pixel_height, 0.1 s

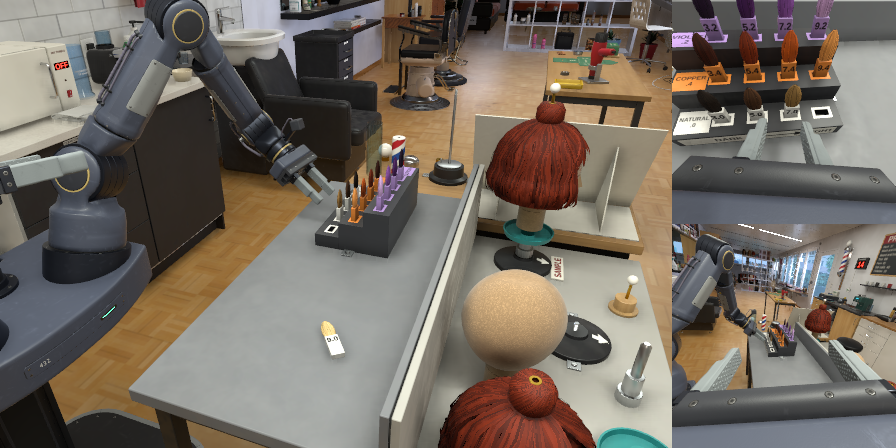R -327 201 525, 62 7 78, 77 -24 -59, 110. L -39 482 1041, 70 60 -38, -50 4 -86, 42. Base. Camera 559, -1 48 88, 100 2 0

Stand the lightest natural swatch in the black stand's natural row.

R049163358500500500500 L313200082504509504500 B500500500
